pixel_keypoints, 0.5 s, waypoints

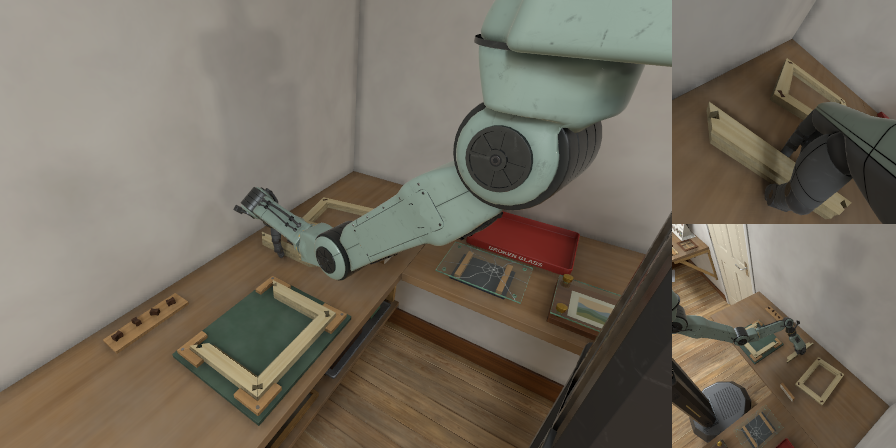R -157 78 1176, -1 84 54, 57 -44 70, 27, tips 20 24 149, 20 87 150, 8 53 89, -13 49 80. Base. Camera 720, 1 -84 -54

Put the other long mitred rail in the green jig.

R449488501449538508454533495t500509500i501490500m500500500r500500500 B500500500
